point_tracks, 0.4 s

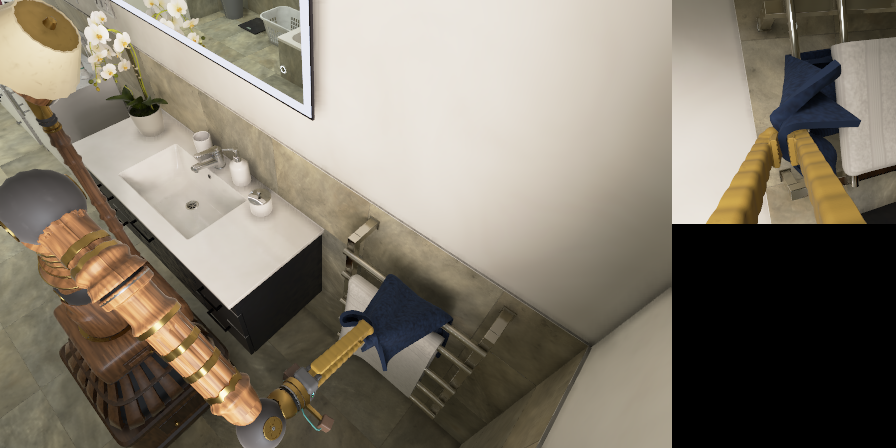R 64 268 972, 65 -37 66, -19 76 62, 5. Camera 2038, 3 -64 -77
0: (328.7, 361.4, 0.893)
1: (362.3, 328.8, 0.965)
2: (359.9, 334.8, 0.980)

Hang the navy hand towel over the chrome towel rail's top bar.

0: (321.6, 382.5, 0.951)
1: (353.6, 350.6, 1.023)
2: (351.5, 355.8, 1.038)
